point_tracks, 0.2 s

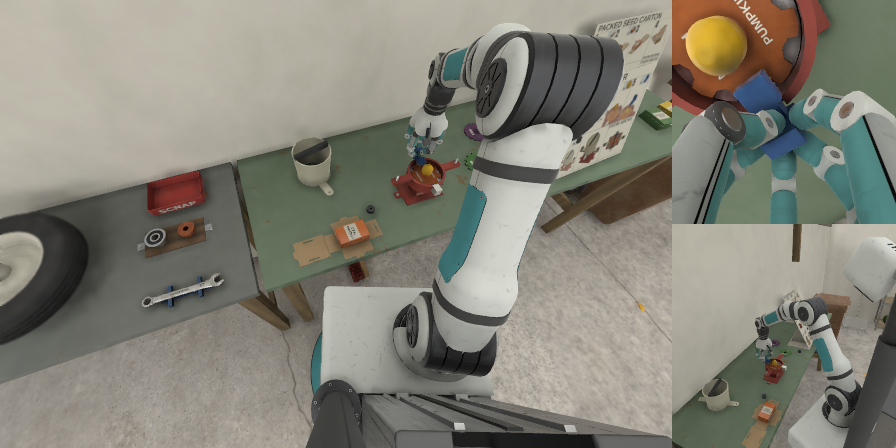R 267 -238 829, 1 50 87, -34 -81 47, 10, tips 0 -13 146, 19 -7 146, 8 11 145, -8 11 146, -18 -7 146. Base. Camera 1581, 0 -48 -88
0: (429.4, 117.2, 0.725)
1: (420.1, 152.3, 0.822)
2: (415.5, 145.9, 0.836)
3: (0.000, -0.013, 0.146)
4: (0.019, -0.007, 0.146)
5: (0.008, 0.011, 0.145)
6: (-0.008, 0.011, 0.146)
7: (-0.018, -0.007, 0.146)
base: (0.000, 0.000, 0.000)

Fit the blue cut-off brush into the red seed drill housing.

0: (428.5, 117.7, 0.725)
1: (418.5, 151.6, 0.825)
2: (415.5, 147.4, 0.834)
3: (0.000, 0.010, 0.130)
4: (-0.010, -0.002, 0.127)
5: (0.003, -0.010, 0.131)
6: (-0.004, -0.011, 0.134)
7: (0.011, -0.001, 0.126)
